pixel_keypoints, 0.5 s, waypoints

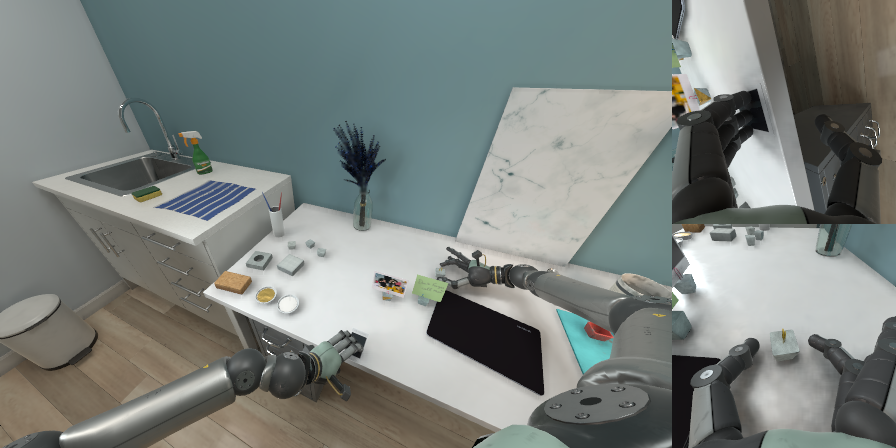R 400 178 835, -79 6 61, 46 -59 67, 57, tips 0 -39 145, 23 103 129, 0 36 146, -23 100 131. L 24 375 632, 53 31 78, -53 85 2, 74, tips 0 46 145, 23 -45 147, 0 -45 147, -23 -45 147. Camera 651, 0 -82 -57

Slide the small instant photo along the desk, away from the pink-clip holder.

R641573507602583500606558509t500499500i500500500m500501500r500504496 L477730453494736460512693460t500500500m500500500r500500500
